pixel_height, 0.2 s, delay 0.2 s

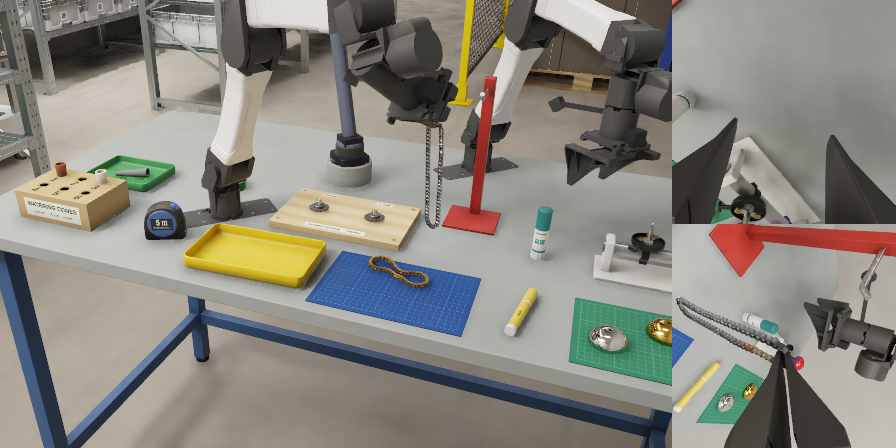R 154 337 993, 71 60 36, 37 -76 53, 4. L 465 474 1100, -2 100 -3, 90 3 43, 75. Camera 590, 0 47 89, 100 -1 0

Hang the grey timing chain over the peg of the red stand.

R460092286524500494496
